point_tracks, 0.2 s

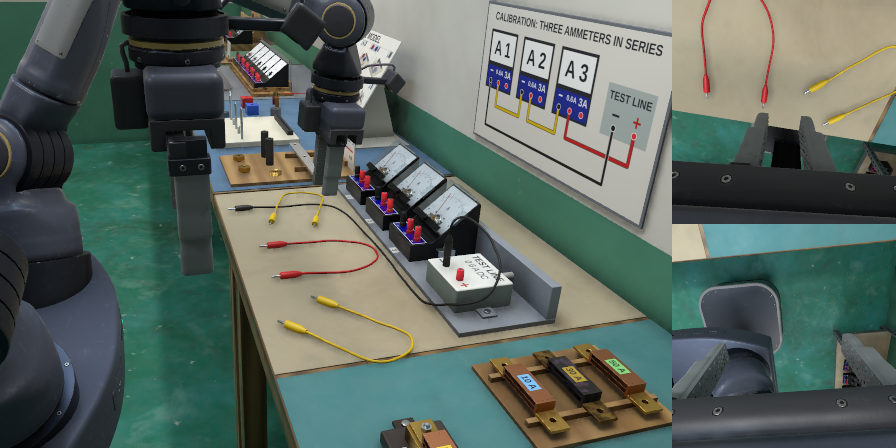R -111 -2 481, -3 91 41, 28 40 -87, 110. L -15 -60 898, -12 90 41, 35 43 -83, 30. Base. Camera 479, 3 -91 -40
0: (177.4, 59.4, 0.432)
1: (182.1, 190.4, 0.538)
2: (196.4, 258.8, 0.424)
10: (334.2, 97.1, 0.848)
11: (330.2, 187.3, 0.877)
12: (318.4, 174.2, 0.918)
base: (0.000, 0.000, 0.000)

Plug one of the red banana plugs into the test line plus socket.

0: (177.8, 59.5, 0.433)
1: (182.3, 190.6, 0.538)
2: (196.7, 258.8, 0.424)
10: (333.3, 117.8, 0.881)
11: (310.6, 202.4, 0.899)
12: (301.1, 189.1, 0.941)
